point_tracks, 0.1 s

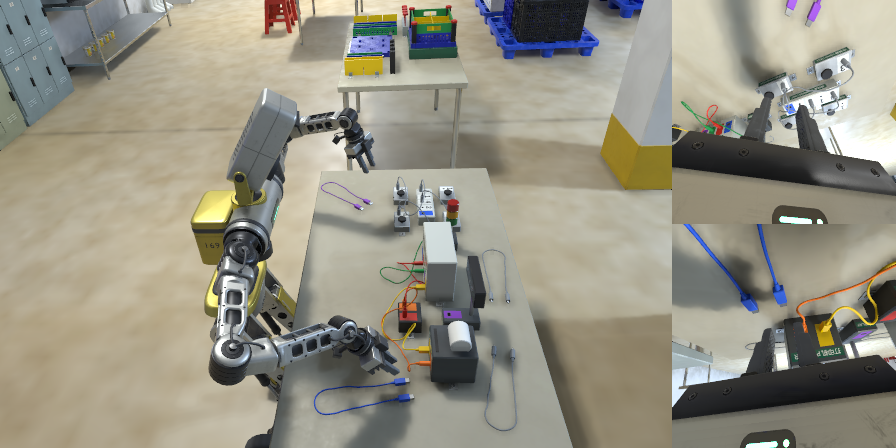R 153 379 1347, 66 56 49, -9 -59 80, 26. L 123 -214 1877, 39 75 53, 59 -65 48, 34. Base. Camera 1208, -7 -80 -60
0: (363.7, 344.5, 1.288)
1: (393.6, 371.5, 1.329)
2: (390.5, 357.4, 1.365)
10: (356.0, 138.8, 1.813)
11: (371.9, 161.5, 1.890)
12: (363.9, 170.1, 1.864)
base: (0.000, 0.000, 0.000)

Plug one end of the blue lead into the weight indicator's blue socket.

0: (364.5, 345.8, 1.291)
1: (394.4, 372.7, 1.332)
2: (391.2, 358.6, 1.369)
10: (356.0, 138.9, 1.813)
11: (371.9, 161.6, 1.890)
12: (363.9, 170.2, 1.864)
